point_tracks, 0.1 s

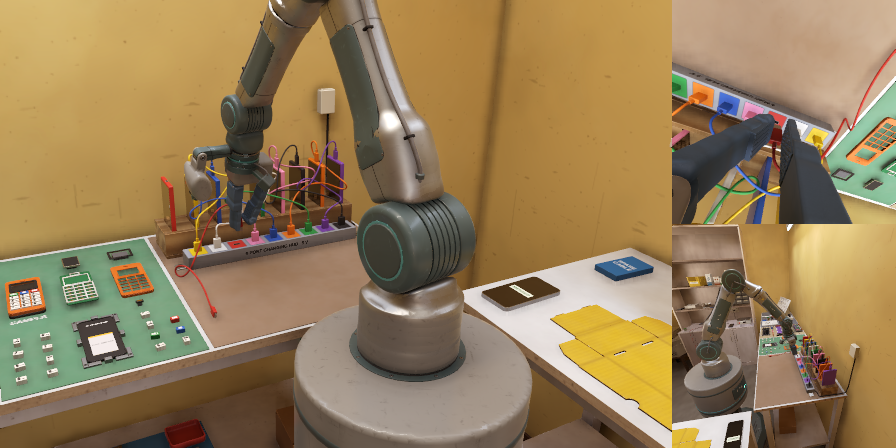R -205 -4 1344, -15 82 55, -83 19 -52, 14. Base. Camera 622, 3 -92 -39
0: (240.8, 171.0, 1.278)
1: (244.1, 219.4, 1.353)
2: (229.3, 222.5, 1.335)
base: (0.000, 0.000, 0.000)

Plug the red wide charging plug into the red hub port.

0: (242.1, 177.5, 1.293)
1: (240.0, 223.2, 1.369)
2: (231.3, 224.7, 1.359)
